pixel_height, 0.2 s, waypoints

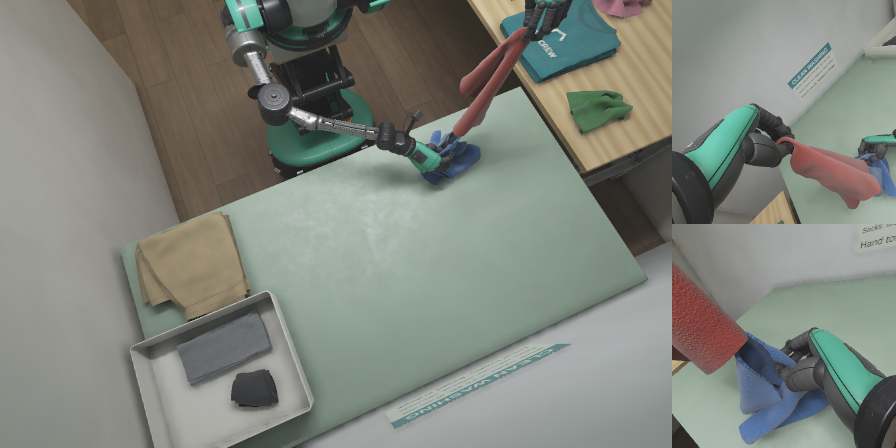R 317 1131 562, 69 61 39, 52 -4 -85, 0, tips 19 47 121, 26 57 125, 4 54 124, -13 51 122, -28 53 110. L 409 731 656, 3 96 -29, -10 29 95, 0, tips 16 -45 123, 26 -57 126, 4 -56 125, -13 -50 121, -28 -52 110. Base. Camera 1206, -2 96 29, 100 2 0

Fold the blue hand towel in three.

R443155064500500501500t501525486i494481492m500493496r500500500l500500500 L529028484499500500500t503473484i494520491m500510495r500500500l500500500 B500500500
